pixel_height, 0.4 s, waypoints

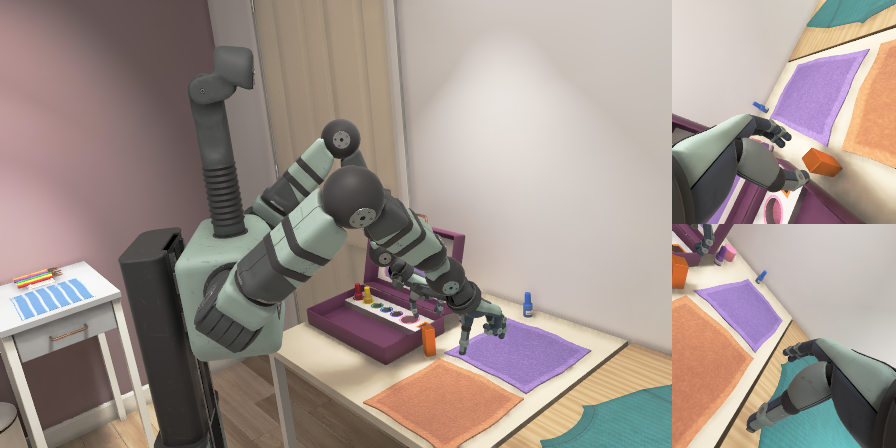R 222 599 1011, -1 100 0, 84 1 55, 81, tips 13 -11 103, 20 89 104, 5 90 105, -9 34 56. L 155 678 1314, 0 100 -1, -97 0 -25, 44, tips 12 -11 105, 20 -67 106, 6 -68 105, -9 -34 56. Base. Camera 798, -3 30 95, 99 11 0

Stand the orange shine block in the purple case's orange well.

Rt500500500i500500500m500500500r500500500 L426314109500500500495t500496500i500504500m500504500r500500500 B500500500
